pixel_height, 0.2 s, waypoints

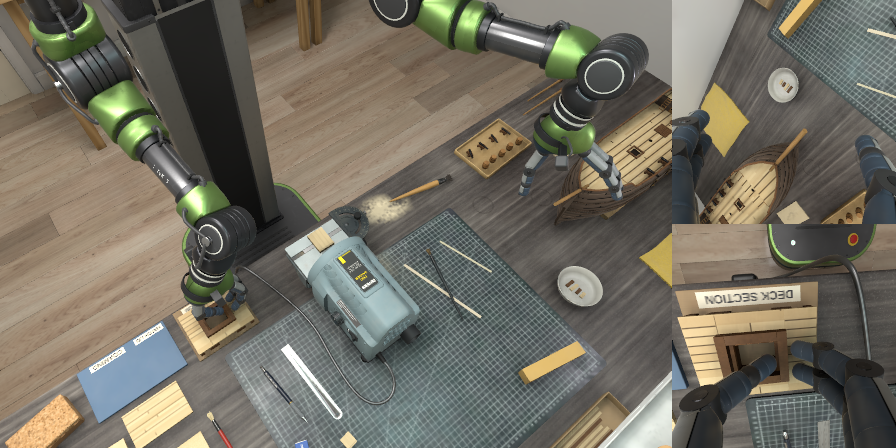R -220 889 353, 6 100 4, 79 -7 61, 13, tips 0 -15 145, 12 14 146, -12 14 146. L 408 682 489, 37 88 -29, -84 45 31, 126, tips 0 75 145, 12 -74 147, -12 -74 147. Base. Camera 934, 0 85 52, 100 0 0

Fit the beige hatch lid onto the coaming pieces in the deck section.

R224305047500500500504t500498501i500501500m500502500 L567187253 B500500500
